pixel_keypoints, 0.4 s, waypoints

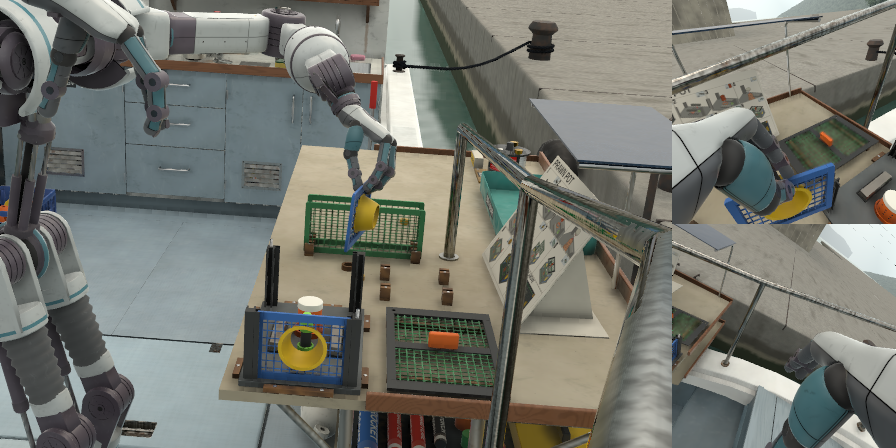R -279 -135 1058, -6 94 33, 97 14 -22, 119, tips 21 -14 152, 30 130 154, 6 130 155. L 57 -84 1837, -17 98 -10, -96 -14 26, 1, tips 22 -48 152, 29 -69 153, 6 -69 154. Base. Camera 1659, 6 -94 -33

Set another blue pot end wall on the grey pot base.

R264176500 L533348473510429480515431477t502483494i500511496m500506497 B500500500
